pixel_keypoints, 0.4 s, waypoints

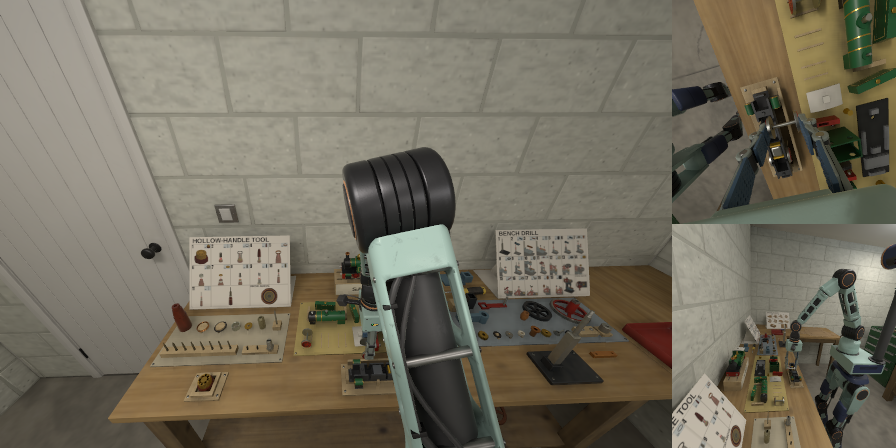R 96 364 681, 0 87 49, -3 -49 87, 48. Base. Camera 759, 0 -88 -48

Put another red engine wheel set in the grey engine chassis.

R554659463552713472548683461 B500499500
